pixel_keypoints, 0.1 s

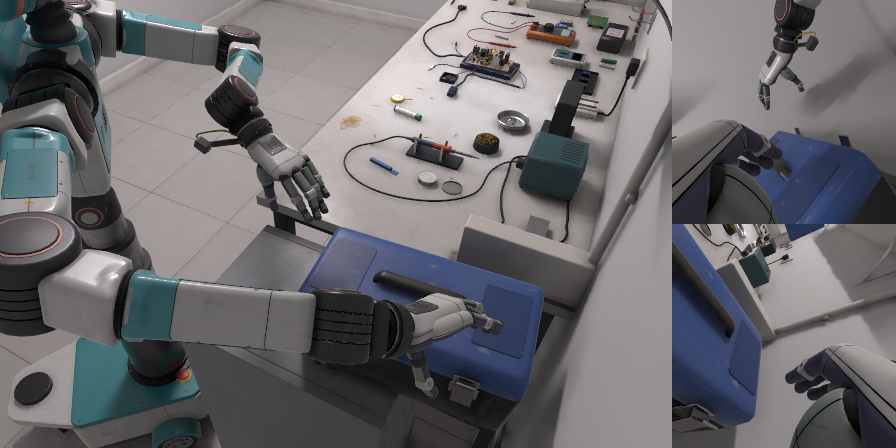R 160 176 673, 51 73 46, 64 -67 36, 93, tips 15 -10 122, 21 104 119, 4 105 123, -13 105 120, -29 102 98. L -78 -24 894, 26 86 45, -65 -19 74, 93, tips 15 10 122, 21 -104 119, 4 -105 123, -13 -106 119, -28 -102 98. Camera 802, 0 -72 -69

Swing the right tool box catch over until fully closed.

R578605499t500500500i499499500m500500500r500499500l500499500 L434385500t500500500i500501500m500500500r500500500
